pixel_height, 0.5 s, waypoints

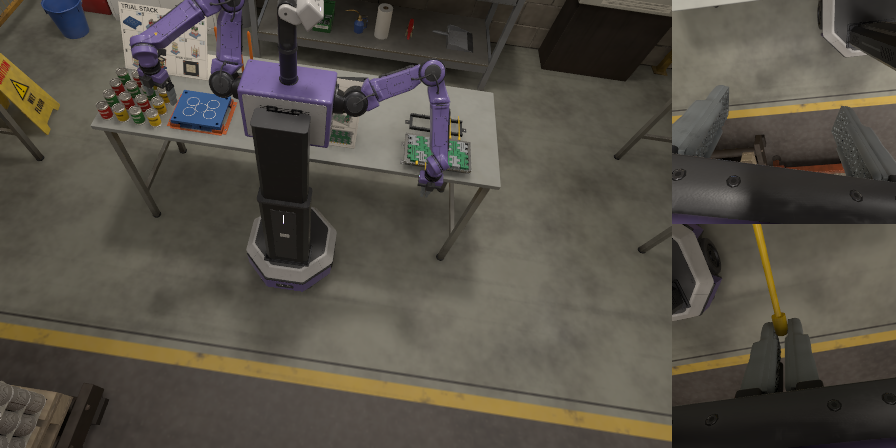R 483 1476 1031, 0 100 1, 99 0 -15, 10. L -571 1169 1209, 0 100 0, 91 0 -41, 94. Base. Camera 1525, 6 86 50, 100 -7 0

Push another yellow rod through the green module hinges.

R423190049500500500490 L161095356 B500500500
